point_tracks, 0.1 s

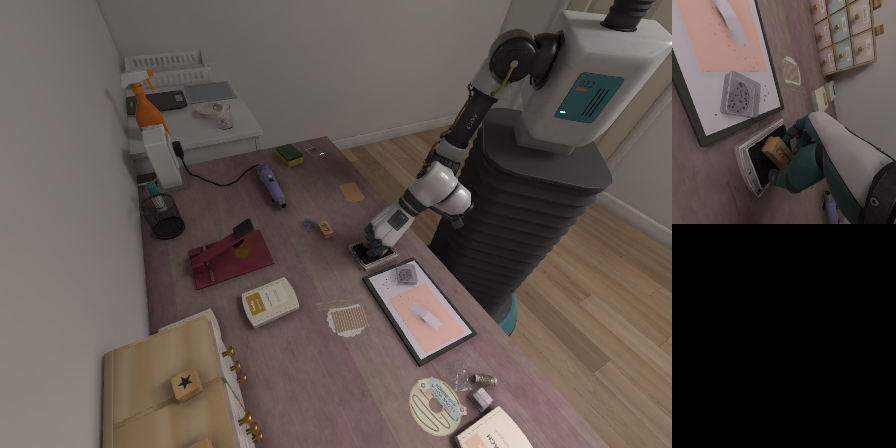R 107 53 792, -31 37 87, -61 63 -49, 29, tips 15 16 125, 15 78 125, 7 43 70, -10 41 61, -22 41 55. Camera 635, 5 -70 -71
0: (398.3, 226.8, 0.687)
1: (380.6, 237.2, 0.804)
2: (370.4, 249.6, 0.780)
3: (0.015, 0.016, 0.125)
4: (0.015, 0.078, 0.125)
5: (0.007, 0.043, 0.070)
6: (-0.010, 0.041, 0.061)
7: (-0.022, 0.041, 0.055)

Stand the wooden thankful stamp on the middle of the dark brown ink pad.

0: (398.3, 226.8, 0.687)
1: (380.7, 237.1, 0.804)
2: (370.4, 249.7, 0.780)
5: (0.007, 0.043, 0.074)
6: (-0.010, 0.041, 0.063)
7: (-0.022, 0.041, 0.057)
